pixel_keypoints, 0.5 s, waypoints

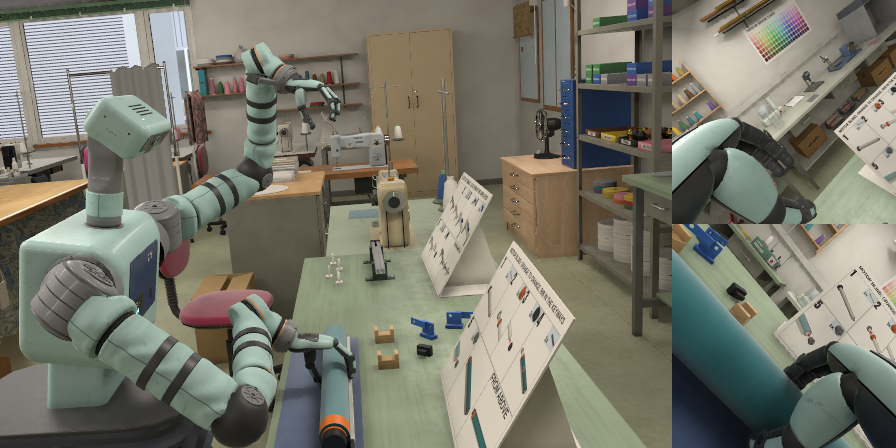R 0 295 1342, 41 90 16, 91 -40 -9, 43, tips 13 9 104, 18 65 105, 4 66 105. L -31 -223 1489, 31 95 -9, -89 33 32, 34, tips 13 -16 105, 18 -63 105, 3 -62 105. Base. Camera 599, -8 -97 -21

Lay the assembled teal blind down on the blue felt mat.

R474646500482737500515717500t500497500i500504500m500504500 L468267500475350499495338501t500500500i500500500m500500500 B500500500
